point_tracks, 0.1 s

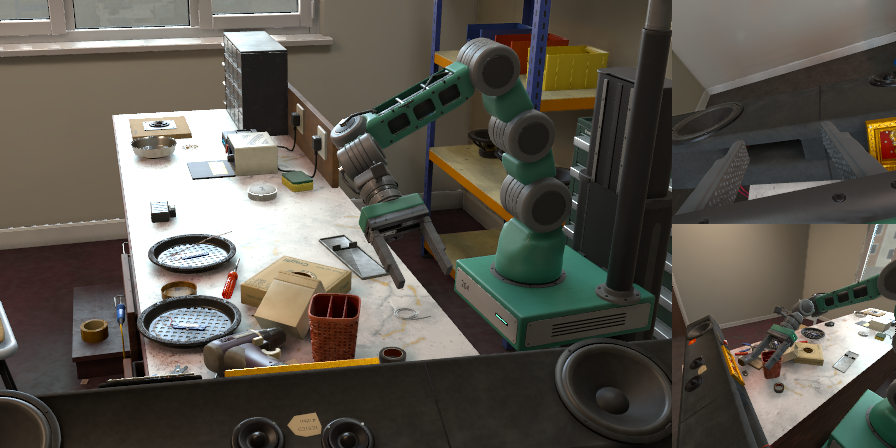R 146 82 1439, 37 77 -51, -92 25 -30, 78. Camera 830, 1 -93 -37
0: (392.5, 216.6, 1.501)
1: (447.2, 263.9, 1.454)
2: (395.5, 279.3, 1.425)

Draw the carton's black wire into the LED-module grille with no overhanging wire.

0: (375.5, 207.5, 1.535)
1: (413.8, 262.6, 1.495)
2: (383.0, 271.1, 1.482)
